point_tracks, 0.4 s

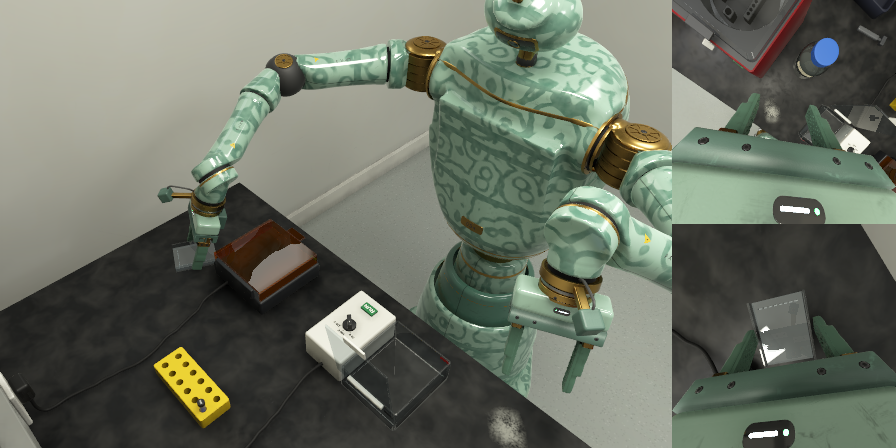R -310 58 1258, -33 76 56, -30 -65 70, 78. L 261 192 740, -12 91 41, -94 -24 25, 65. Camera 922, 0 -73 -68
0: (205.0, 207.3, 1.190)
1: (196.9, 265.1, 1.224)
2: (191.3, 234.6, 1.292)
10: (563.5, 291.7, 0.692)
11: (503.6, 361.3, 0.751)
12: (571.2, 381.3, 0.730)

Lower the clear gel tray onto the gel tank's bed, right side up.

0: (205.1, 207.5, 1.190)
1: (196.9, 264.3, 1.226)
2: (191.6, 235.7, 1.290)
10: (563.4, 291.7, 0.692)
11: (503.6, 361.3, 0.751)
12: (571.1, 381.3, 0.730)
